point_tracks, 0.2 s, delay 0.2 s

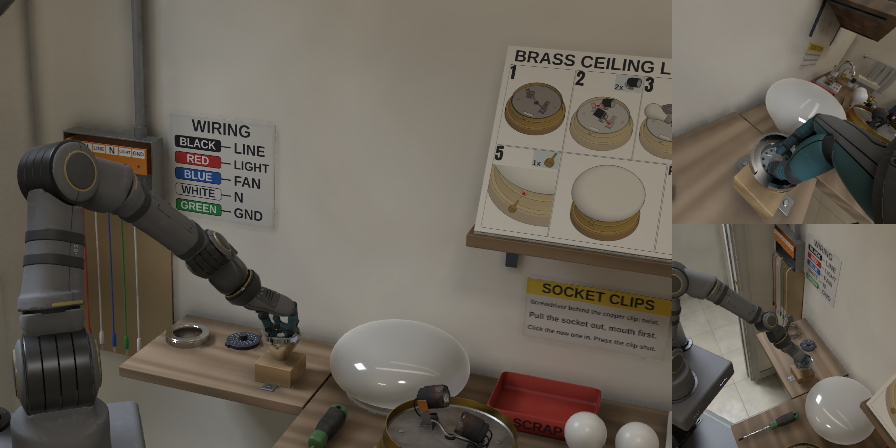R -96 190 1661, 3 75 66, 99 8 -14, 5, tips 13 27 105, 13 52 105, 6 37 55. Base. Camera 800, 3 -95 -32
0: (274.8, 283.2, 1.581)
1: (272.8, 331.3, 1.662)
2: (286.8, 332.8, 1.659)
3: (0.013, 0.027, 0.105)
4: (0.013, 0.052, 0.105)
5: (0.006, 0.037, 0.055)
base: (0.000, 0.000, 0.000)

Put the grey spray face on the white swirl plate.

0: (266.9, 264.0, 1.592)
1: (260.5, 311.3, 1.676)
2: (284.2, 313.5, 1.670)
3: (0.013, 0.015, 0.105)
4: (0.013, 0.064, 0.106)
5: (0.006, 0.038, 0.058)
